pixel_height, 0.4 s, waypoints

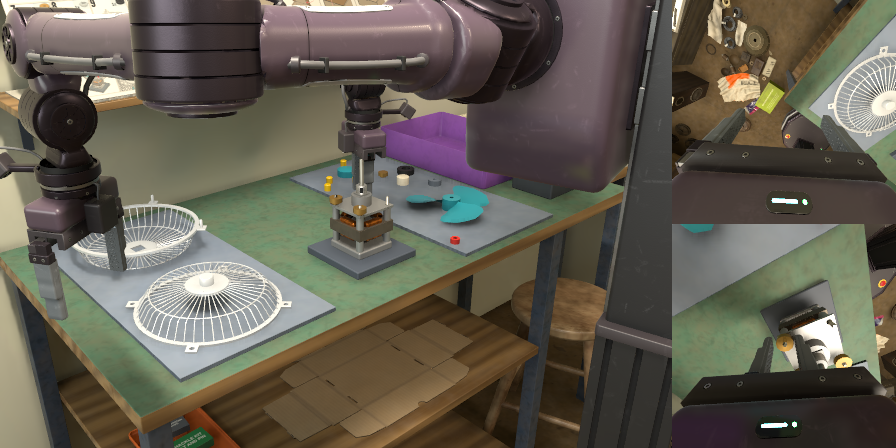R 45 465 1220, -1 100 0, 35 0 -94, 31. L -302 392 713, 0 100 0, 28 0 96, 110. Base. Camera 589, 0 41 91, 100 1 0

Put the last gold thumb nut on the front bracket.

R361164164501500498508 L088283196500500500500 B500500499
